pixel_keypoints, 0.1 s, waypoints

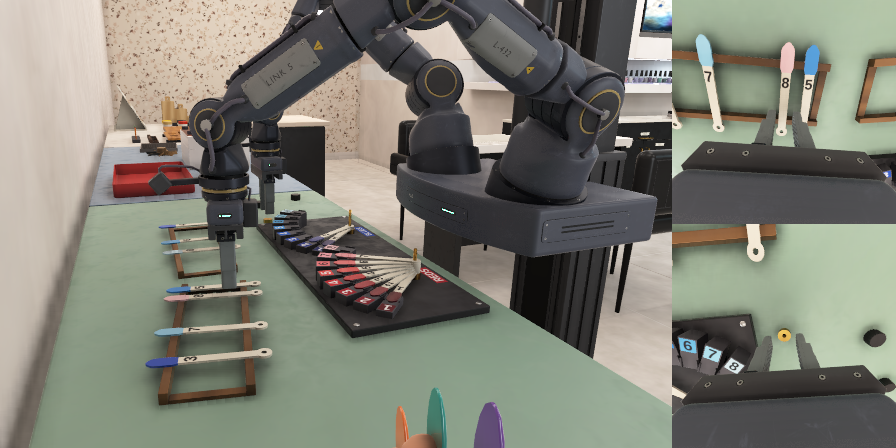R -160 -40 1205, -1 96 27, -37 -26 89, 34. L -158 77 766, -1 96 27, -19 -27 94, 24. Base. Camera 330, 1 -96 -27

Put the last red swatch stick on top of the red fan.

R429396500434477500428469500 L390469501394578501394594501 B500501500
